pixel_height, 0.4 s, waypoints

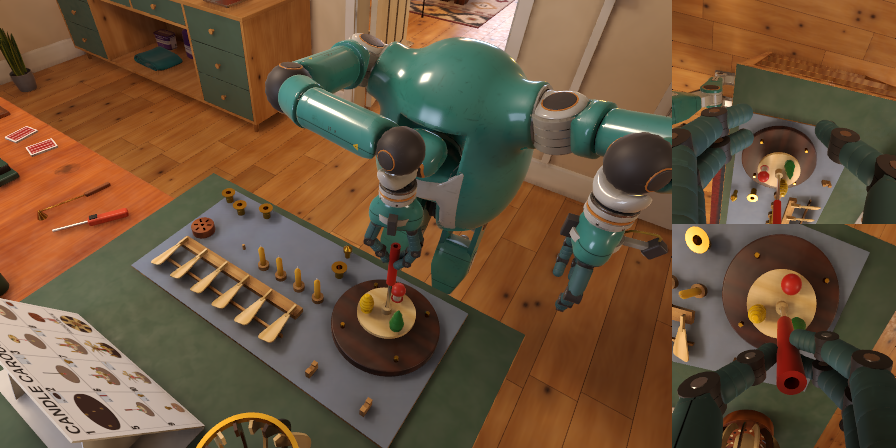R 107 611 545, 4 100 0, 97 -4 -26, 7, tips 0 -12 145, 12 13 145, -12 12 146. L 357 544 426, 0 100 0, -43 0 -90, 50, tips 0 34 145, 12 -33 147, -12 -33 147. Base. Camera 850, 0 69 72, 100 0 0

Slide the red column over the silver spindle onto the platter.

R389274186500500500493t500507497i500494498m500494498 L564285306500500500501t500500500i500499500m500499500 B500500500
